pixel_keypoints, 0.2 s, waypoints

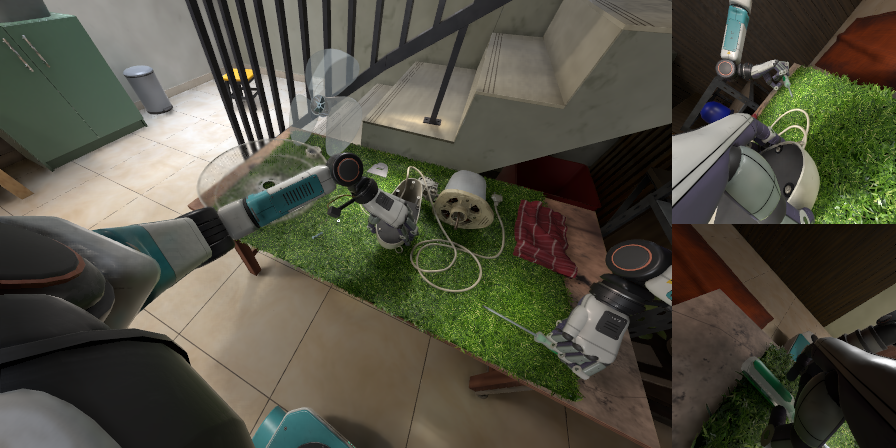R 468 260 472, -11 59 80, -50 66 -56, 16, tips 17 23 104, 17 73 105, 6 35 85, -9 31 76, -18 32 67. L 144 28 593, 23 56 79, -86 -27 44, 81, tips 15 -1 122, 21 -96 121, 4 -98 123, -12 -106 119, -28 -93 102. Camera 543, 0 -64 -77

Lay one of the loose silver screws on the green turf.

R794638436724649448723669457t500500500i500500500m500501500r500500501l500501503 L551472502537507496569522508t498479499i500505501m500507500r500506502l500499500
